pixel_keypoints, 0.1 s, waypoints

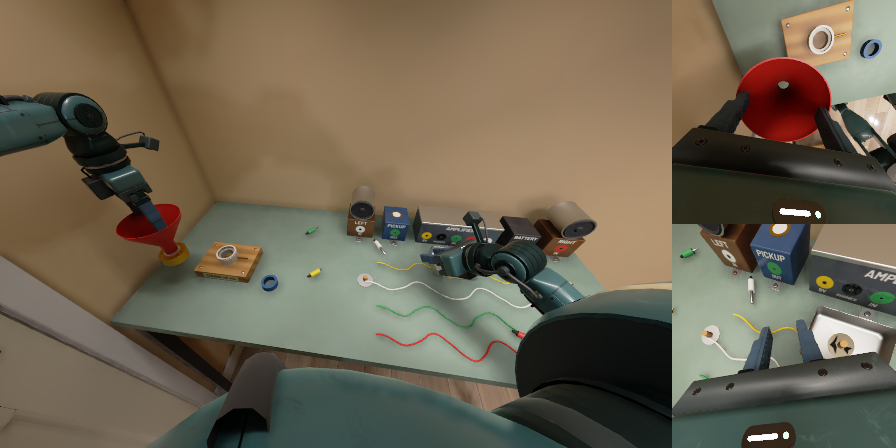R 252 81 589, -31 8 95, 90 -30 32, 34. L -408 -14 488, 2 75 66, 83 36 -43, 90. Base. Head -16 42. Camera 532, 0 -74 -67

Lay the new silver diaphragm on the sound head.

R599553489552564462565547481 L276414500327503497301475503 B500500500 E501500
